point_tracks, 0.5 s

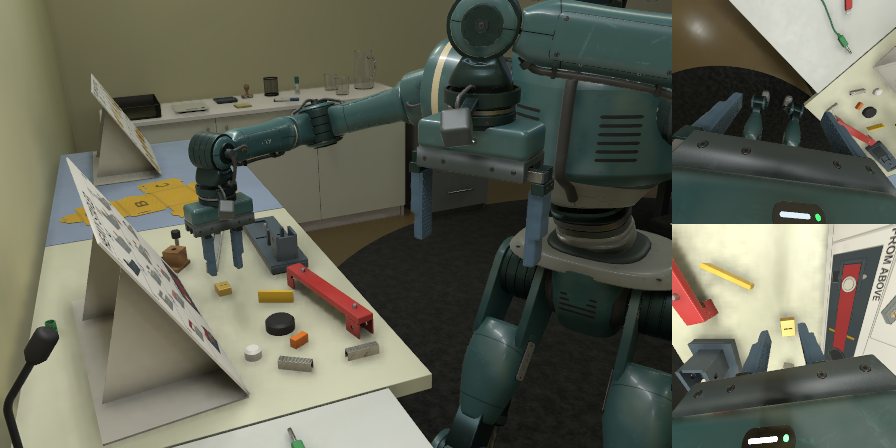R -198 72 1094, 4 93 37, -83 23 -50, 39. L 140 14 620, 4 93 37, -78 -20 60, 110. Base. Camera 524, -4 -93 -37
0: (216.9, 200.2, 1.049)
1: (239.0, 259.3, 1.108)
2: (208.7, 268.0, 1.079)
10: (479.2, 119.9, 0.575)
11: (418.5, 224.1, 0.659)
12: (536.1, 252.3, 0.581)
base: (0.000, 0.000, 0.000)

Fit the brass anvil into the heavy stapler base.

0: (211.2, 206.1, 1.058)
1: (234.0, 265.3, 1.114)
2: (202.3, 272.5, 1.090)
10: (479.4, 120.0, 0.575)
11: (418.6, 224.2, 0.658)
12: (536.3, 252.4, 0.581)
